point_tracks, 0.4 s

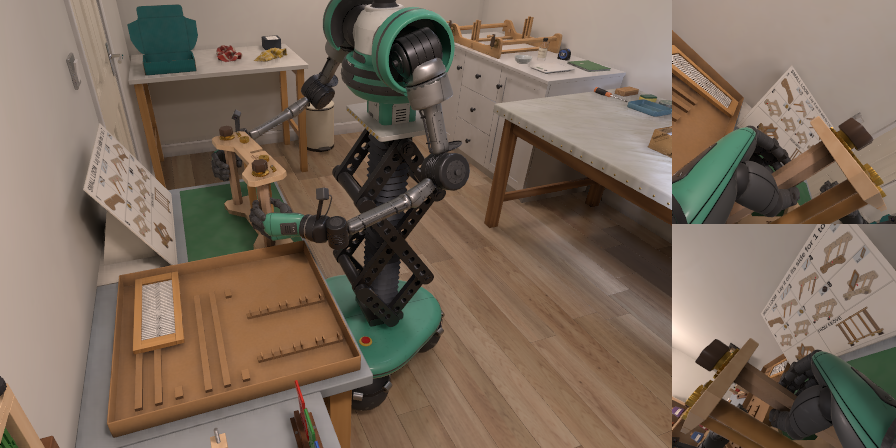R -308 -172 1385, 48 47 -74, -88 29 -38, 23, tips 15 27 125, 21 65 126, 4 65 126, -13 67 122, -28 64 110. L -184 -51 1196, -49 -47 73, 87 -31 39, 24, tips 15 -25 125, 21 -64 126, 4 -64 126, -13 -66 122, -28 -64 110. Base. Camera 750, 0 -84 -54
0: (218.6, 150.4, 1.474)
1: (237.7, 163.1, 1.394)
2: (223.8, 166.7, 1.377)
3: (0.015, 0.027, 0.125)
4: (0.021, 0.065, 0.126)
5: (0.004, 0.065, 0.126)
6: (-0.013, 0.067, 0.122)
7: (-0.028, 0.064, 0.110)
10: (282.2, 225.5, 1.108)
11: (270.9, 200.4, 1.204)
12: (254.7, 205.5, 1.187)
13: (0.015, -0.025, 0.125)
14: (0.021, -0.064, 0.126)
15: (0.004, -0.064, 0.126)
16: (-0.013, -0.066, 0.122)
17: (-0.028, -0.064, 0.110)
base: (0.000, 0.000, 0.000)

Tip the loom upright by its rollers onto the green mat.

0: (218.5, 150.2, 1.474)
1: (234.9, 163.6, 1.390)
2: (226.5, 165.8, 1.380)
3: (0.016, 0.042, 0.121)
4: (0.021, 0.060, 0.124)
5: (0.005, 0.061, 0.124)
6: (-0.012, 0.064, 0.121)
7: (-0.028, 0.062, 0.109)
10: (282.4, 225.4, 1.108)
11: (268.1, 201.2, 1.201)
12: (258.1, 204.4, 1.190)
13: (0.016, -0.040, 0.121)
14: (0.021, -0.058, 0.124)
15: (0.004, -0.063, 0.124)
16: (-0.012, -0.064, 0.121)
17: (-0.027, -0.060, 0.110)
